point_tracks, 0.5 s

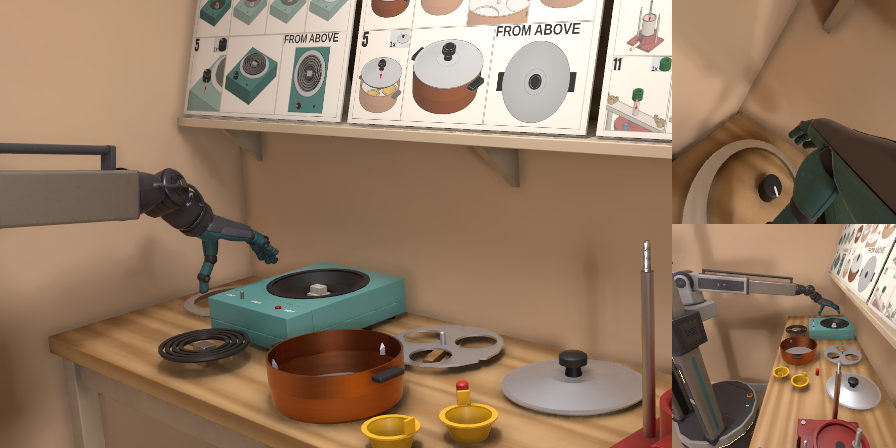R -180 89 1834, 17 91 37, 74 -36 57, 93, tips 15 -20 116, 21 114 113, 4 116 116, -12 116 113, -29 112 91. Base. Camera 520, -8 -97 -22
0: (220.5, 211.1, 1.790)
1: (208.8, 285.3, 1.802)
2: (259.0, 260.6, 1.867)
3: (0.015, -0.020, 0.116)
4: (0.021, 0.114, 0.113)
5: (0.004, 0.116, 0.116)
6: (-0.012, 0.116, 0.113)
7: (-0.029, 0.112, 0.091)
base: (0.000, 0.000, 0.000)

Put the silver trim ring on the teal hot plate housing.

0: (217.9, 216.2, 1.806)
1: (209.1, 290.8, 1.808)
2: (255.9, 266.2, 1.880)
3: (0.015, -0.021, 0.116)
4: (0.021, 0.115, 0.112)
5: (0.004, 0.115, 0.116)
6: (-0.013, 0.116, 0.112)
7: (-0.028, 0.112, 0.090)
